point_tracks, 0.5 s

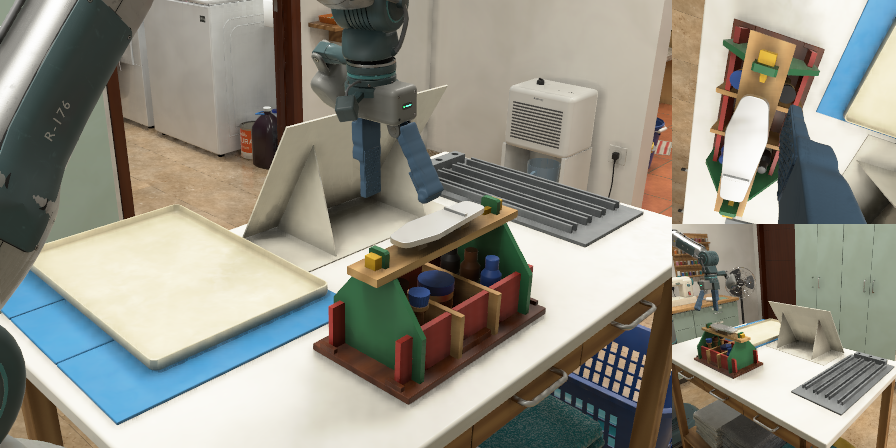R 52 -51 1057, 4 91 42, -71 -27 65, 90. Base. Camera 1513, -1 -91 -41
0: (371.1, 100.3, 1.007)
1: (403.6, 196.0, 1.021)
2: (344.2, 176.6, 1.093)
base: (0.000, 0.000, 0.000)

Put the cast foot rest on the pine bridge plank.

0: (297.5, 127.3, 0.934)
1: (333.0, 230.1, 0.948)
2: (274.4, 206.9, 1.020)
